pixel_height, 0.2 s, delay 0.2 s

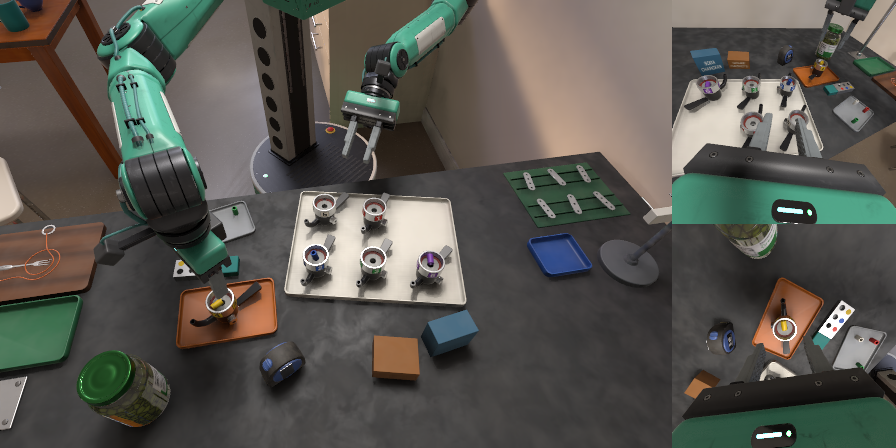R -203 513 289, -3 100 -3, -72 0 69, 56. L 43 505 571, -31 50 -81, -94 -1 35, 34. Camera 655, 0 79 61, 100 0 0

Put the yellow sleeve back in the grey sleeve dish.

R211280124479502519481 L356153149
